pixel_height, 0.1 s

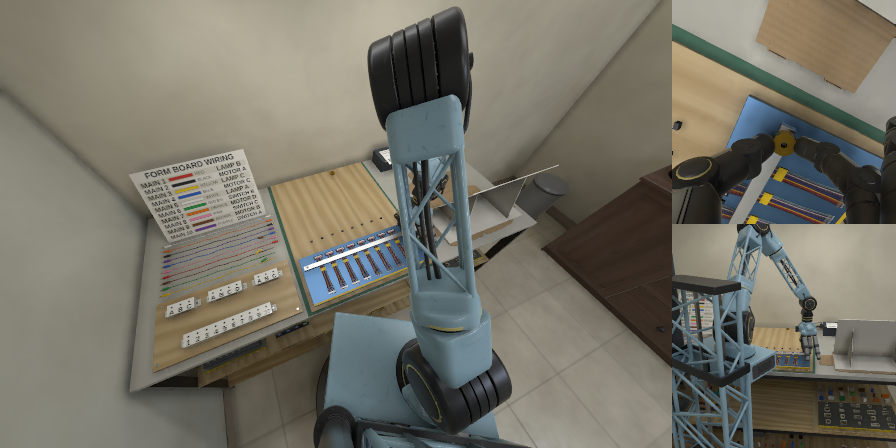R 301 774 540, 0 100 0, 72 0 -70, 18, tips 0 -21 175, 30 107 171, 0 20 177, -30 96 176. Base. Head 7 54. Camera 829, 0 81 59, 100 0 0

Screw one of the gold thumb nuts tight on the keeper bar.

R407228056500502500485t500521491i500500500m500468484r500500500 B500500500 E500500
